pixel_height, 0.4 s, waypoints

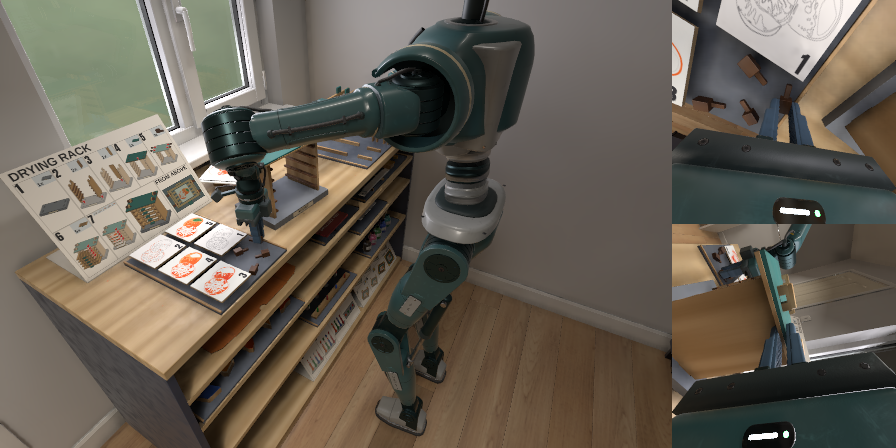R -109 441 1084, -62 0 -79, 0 -100 0, 8. L -220 620 778, 0 100 0, 19 0 98, 15. Base. Camera 654, -1 60 80, 100 2 0

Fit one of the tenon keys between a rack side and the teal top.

R302127213500500500492 L247207121501555501486 B500500500
